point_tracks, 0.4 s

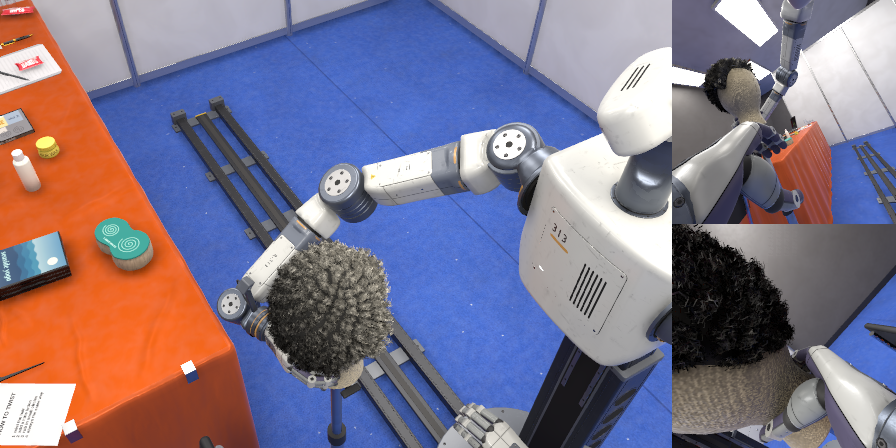R -5 238 1247, 100 1 -3, -3 74 -67, 89, tips 15 -7 125, 21 98 125, 4 98 125, -12 100 121, -28 103 103. L 283 397 1305, -40 -7 91, 55 78 30, 63, tips 15 -8 124, 21 -85 125, 4 -86 126, -13 -86 122, -27 -87 110. Base. Camera 2113, -1 -67 -74
0: (269.2, 347.5, 1.251)
1: (333.0, 324.3, 1.284)
2: (331.3, 374.3, 1.211)
3: (0.015, -0.007, 0.125)
4: (0.021, 0.098, 0.125)
5: (0.004, 0.098, 0.125)
6: (-0.012, 0.100, 0.121)
7: (-0.028, 0.103, 0.103)
10: (516.9, 445.9, 1.195)
11: (487.6, 437.2, 1.318)
12: (467.3, 408.5, 1.293)
13: (0.015, -0.008, 0.124)
14: (0.021, -0.085, 0.125)
15: (0.004, -0.086, 0.126)
16: (-0.013, -0.086, 0.122)
17: (-0.027, -0.087, 0.110)
base: (0.000, 0.000, 0.000)

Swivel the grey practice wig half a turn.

0: (265.3, 342.7, 1.258)
1: (330.2, 320.7, 1.289)
2: (325.1, 373.5, 1.212)
3: (0.015, -0.019, 0.118)
4: (0.021, 0.114, 0.120)
5: (0.004, 0.114, 0.121)
6: (-0.012, 0.113, 0.118)
7: (-0.028, 0.115, 0.093)
10: (516.3, 445.5, 1.196)
11: (487.2, 436.9, 1.318)
12: (466.7, 408.1, 1.293)
13: (0.014, -0.007, 0.124)
14: (0.021, -0.086, 0.125)
15: (0.005, -0.086, 0.125)
17: (-0.027, -0.089, 0.109)
